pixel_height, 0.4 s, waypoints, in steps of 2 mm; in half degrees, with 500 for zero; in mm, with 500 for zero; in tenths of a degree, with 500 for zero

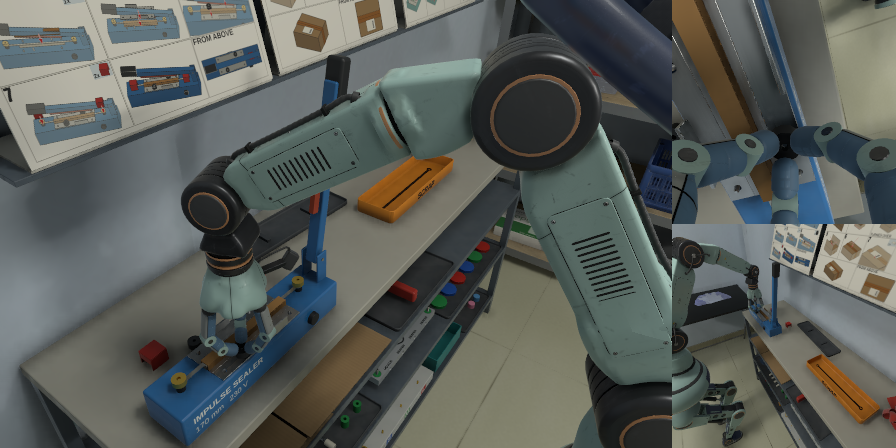R -131 559 505, -1 100 0, 12 0 -99, 11, tips 0 -12 145, 13 6 145, -11 7 145. Base. Camera 1489, 1 57 82, 100 -1 0

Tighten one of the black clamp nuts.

R240344463500611499490t500504499i491497497m506496497 B500500500
